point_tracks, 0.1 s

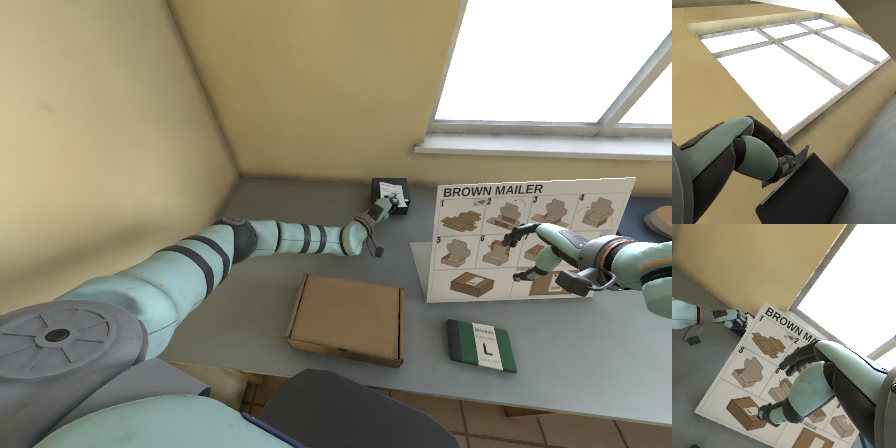R 310 60 416, -16 51 85, 15 -83 53, 52, tips 12 7 104, 18 72 106, 3 72 105. L 176 -54 725, 60 -13 79, -34 85 40, 0, tips 13 -39 101, 17 -46 104, 5 -47 103. Base. Head 21 44. Camera 606, -3 -65 -76
0: (585.8, 221.8, 0.314)
1: (518.9, 277.1, 0.396)
2: (508.7, 239.2, 0.435)
3: (0.012, 0.007, 0.104)
4: (0.018, 0.072, 0.106)
5: (0.003, 0.072, 0.105)
10: (374.5, 208.4, 0.631)
11: (391.6, 208.0, 0.729)
12: (394.5, 202.2, 0.721)
13: (0.013, -0.039, 0.101)
14: (0.017, -0.046, 0.104)
15: (0.005, -0.047, 0.103)
base: (0.000, 0.000, 0.000)
head: (0.373, 0.776)

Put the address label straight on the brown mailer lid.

0: (586.0, 221.9, 0.314)
1: (519.1, 277.3, 0.396)
2: (508.8, 239.3, 0.434)
3: (0.012, 0.006, 0.104)
4: (0.018, 0.072, 0.105)
5: (0.003, 0.071, 0.105)
10: (374.7, 208.5, 0.618)
11: (392.1, 208.4, 0.717)
12: (395.0, 202.4, 0.709)
13: (0.018, -0.065, 0.083)
14: (0.016, -0.025, 0.092)
15: (0.005, -0.037, 0.097)
head: (0.376, 0.776)
